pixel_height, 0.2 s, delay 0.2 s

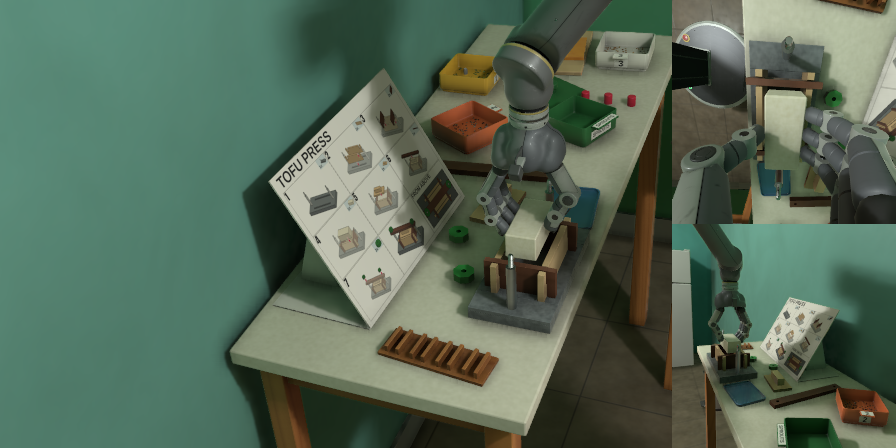R 209 884 1289, 0 100 0, -91 -1 42, 48, tips 0 -37 175, 30 34 178, 0 34 178, -30 34 178. Base. Camera 1015, -7 55 83, 99 12 0

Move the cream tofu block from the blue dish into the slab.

R528220121500500500486t500506498i500496499m500497499r500496499 B500500500
